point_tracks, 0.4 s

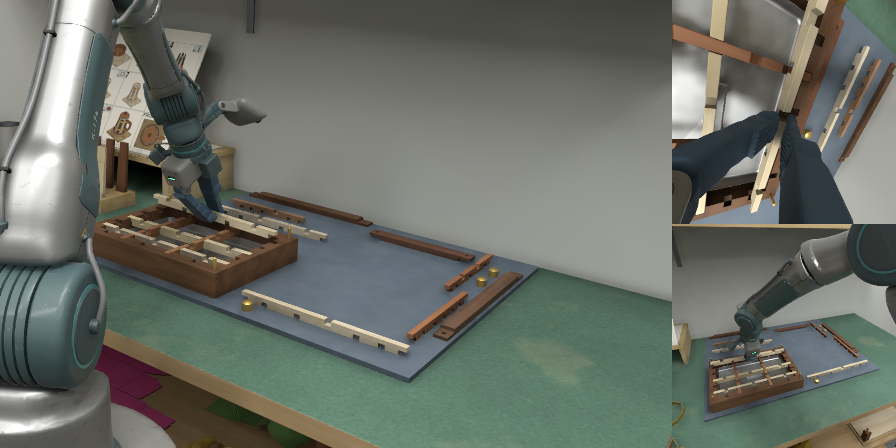R -225 -23 1367, 17 74 65, 52 -63 57, 8. Base. Camera 506, 6 -95 -32
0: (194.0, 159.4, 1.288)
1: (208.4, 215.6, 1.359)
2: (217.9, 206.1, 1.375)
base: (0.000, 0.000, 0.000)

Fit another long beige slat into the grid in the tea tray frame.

0: (195.1, 159.4, 1.287)
1: (210.8, 214.4, 1.360)
2: (217.6, 207.6, 1.372)
